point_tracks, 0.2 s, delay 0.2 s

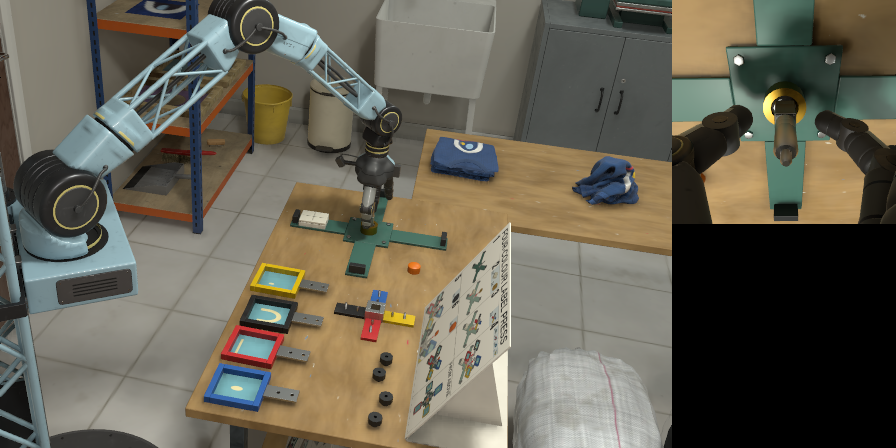R 90 -29 2089, -7 85 52, 24 -49 84, 57, tips 0 -41 175, 30 109 169, 0 39 178, -30 109 169. Base. Camera 1117, 7 -85 -52
0: (373.6, 171.6, 2.026)
1: (366.2, 219.0, 2.057)
2: (372.3, 204.9, 2.121)
3: (0.000, -0.041, 0.175)
4: (0.030, 0.109, 0.169)
5: (0.000, 0.039, 0.178)
6: (-0.030, 0.109, 0.169)
base: (0.000, 0.000, 0.000)

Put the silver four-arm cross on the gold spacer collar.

0: (377.5, 138.6, 1.948)
1: (369.6, 189.4, 1.974)
2: (376.3, 173.8, 2.047)
3: (0.000, -0.046, 0.175)
4: (0.030, 0.124, 0.157)
5: (0.000, 0.045, 0.177)
6: (-0.030, 0.120, 0.161)
